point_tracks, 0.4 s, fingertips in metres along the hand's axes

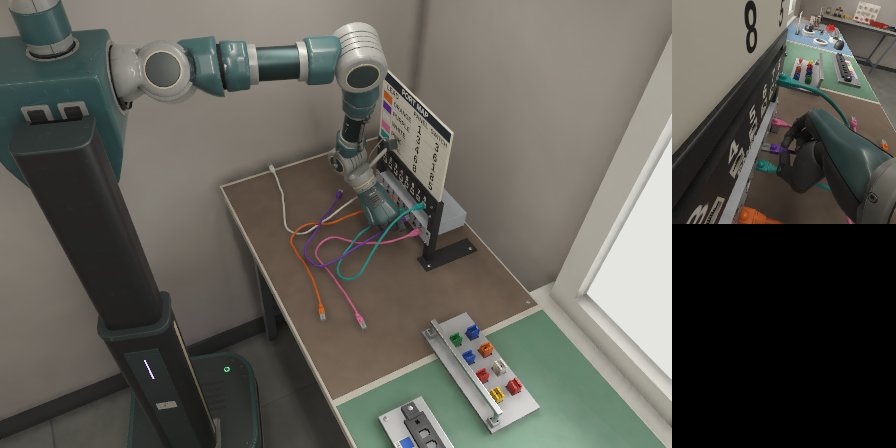R 156 2 1394, 41 50 76, 35 69 -64, 0, tips 14 37 107, 18 55 110, 7 45 63, -10 44 55, -22 42 51. Base. Camera 1908, 0 -68 -73
0: (380.8, 198.1, 1.303)
1: (395.8, 220.9, 1.401)
2: (399.2, 226.4, 1.388)
3 thumb: (0.014, 0.037, 0.107)
4 index: (0.018, 0.055, 0.110)
5 middle: (0.007, 0.045, 0.063)
6 ring: (-0.010, 0.044, 0.055)
7 little: (-0.022, 0.042, 0.051)
base: (0.000, 0.000, 0.000)

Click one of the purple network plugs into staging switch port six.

0: (385.8, 200.8, 1.300)
1: (398.7, 218.3, 1.406)
2: (401.8, 224.6, 1.395)
3 thumb: (0.019, 0.050, 0.099)
4 index: (0.021, 0.040, 0.100)
6 ring: (-0.010, 0.043, 0.055)
7 little: (-0.021, 0.042, 0.051)
